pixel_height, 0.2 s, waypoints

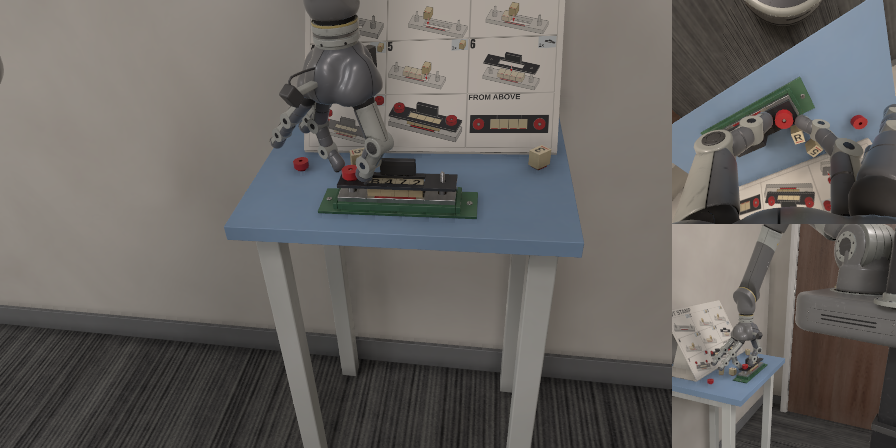R -24 408 733, 0 100 0, -71 0 71, 30, tips 0 -28 176, 30 125 157, 0 26 178, -30 125 156. Base. Camera 477, -6 57 82, 99 11 0

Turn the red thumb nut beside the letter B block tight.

R349164066500501500499t500500500i500500500m500500500r500500500
